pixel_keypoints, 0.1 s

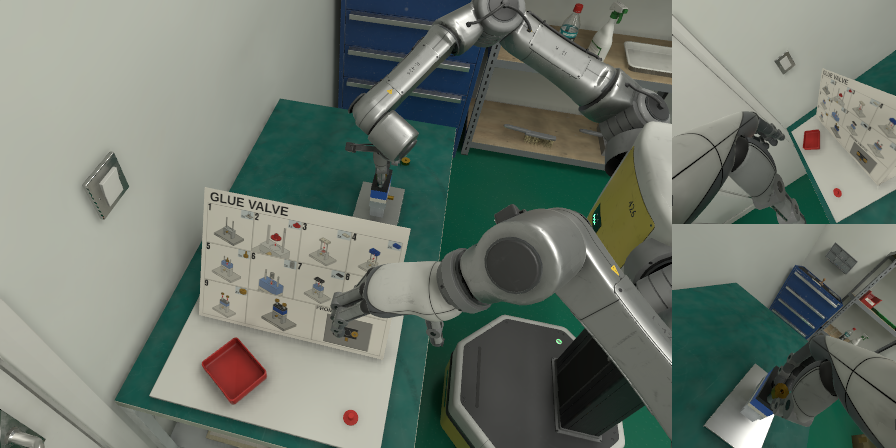R 111 -122 1152, -2 64 77, 16 -75 64, 17, tips 16 32 134, 26 65 135, 7 66 135, -12 47 60. L 71 128 613, -2 64 77, 97 19 -14, 104, tips 9 10 133, 25 -112 135, 7 -113 135, -11 -113 131. Base. Camera 963, 2 -64 -77

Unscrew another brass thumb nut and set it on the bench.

R549366499546428504542419495t501517496i499493498m500492497r500499500 L565567499 B500500500
